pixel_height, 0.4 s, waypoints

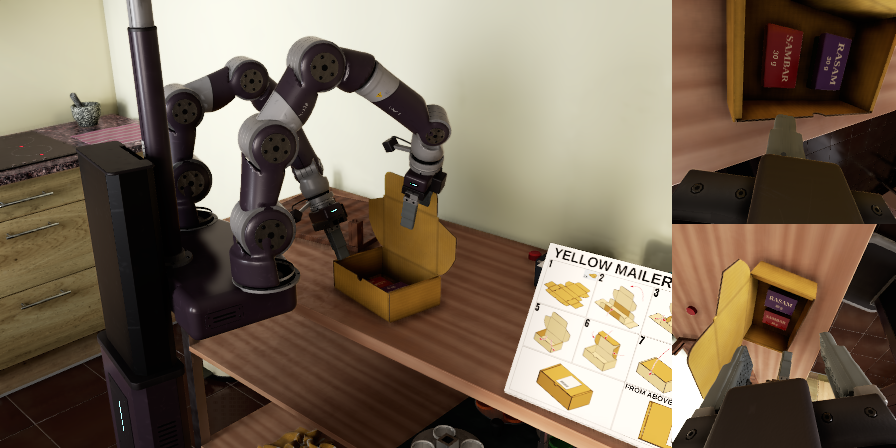R 152 566 1524, -11 92 37, -48 28 -83, 76. L -10 736 1698, 35 90 -27, 45 -41 -79, 0. Base. Camera 845, -1 36 93, 100 3 0

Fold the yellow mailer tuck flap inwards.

R431182302514548517500 L342254105500500500500 B500500500
